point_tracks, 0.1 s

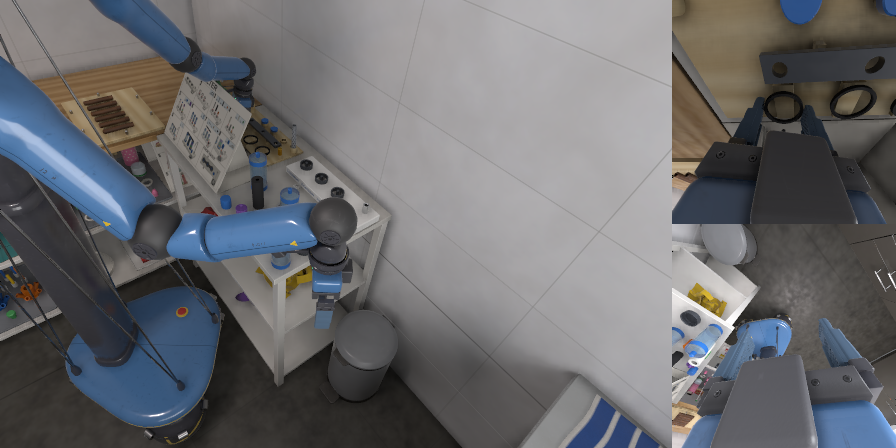R -28 149 772, -11 69 72, 4 73 -69, 94. L -387 -403 1561, -26 72 65, 41 69 -60, 54. Base. Camera 931, 11 -69 -72
0: (326.4, 260.9, 0.686)
1: (320.6, 274.8, 0.812)
2: (321.2, 324.5, 0.733)
10: (241.2, 94.0, 1.484)
11: (240.4, 127.0, 1.539)
12: (235.5, 117.1, 1.584)
base: (0.000, 0.000, 0.000)

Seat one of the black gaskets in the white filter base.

0: (326.4, 261.0, 0.686)
1: (320.6, 274.8, 0.812)
2: (321.3, 324.6, 0.733)
10: (241.2, 93.4, 1.482)
11: (240.2, 126.5, 1.537)
12: (235.4, 116.6, 1.581)
